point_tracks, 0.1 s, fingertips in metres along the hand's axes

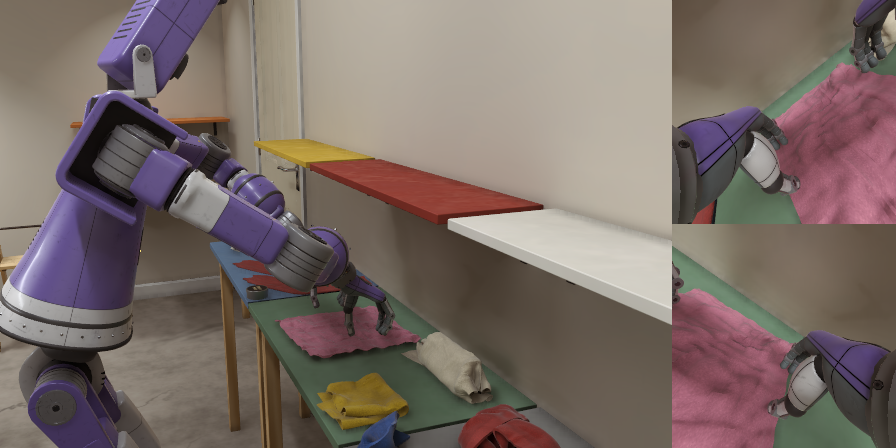R 68 237 1490, 0 98 22, 96 -6 29, 52, tips 15 13 125, 21 80 125, 4 80 125, -13 81 122. L -17 199 1674, 1 98 21, -97 6 -25, 52, tips 15 -13 124, 21 -80 125, 4 -80 125, -13 -80 121. Base. Camera 605, -2 -98 -22
0: (365.3, 276.8, 1.464)
1: (349.8, 329.2, 1.480)
2: (379.7, 325.7, 1.501)
3 thumb: (0.015, 0.013, 0.125)
4 index: (0.021, 0.080, 0.125)
5 middle: (0.004, 0.080, 0.125)
6 ring: (-0.013, 0.081, 0.122)
10: (328.1, 255.3, 1.649)
11: (314.8, 301.9, 1.666)
12: (342.0, 299.4, 1.683)
13 thumb: (0.015, -0.013, 0.124)
14 index: (0.021, -0.080, 0.125)
15 middle: (0.004, -0.080, 0.125)
16 ring: (-0.013, -0.080, 0.121)
base: (0.000, 0.000, 0.000)

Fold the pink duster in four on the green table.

0: (365.2, 277.4, 1.465)
1: (349.6, 329.8, 1.481)
2: (379.7, 326.2, 1.502)
5 middle: (0.004, 0.081, 0.125)
10: (328.2, 256.1, 1.649)
11: (314.8, 302.7, 1.666)
12: (342.0, 300.2, 1.684)
13 thumb: (0.015, -0.014, 0.124)
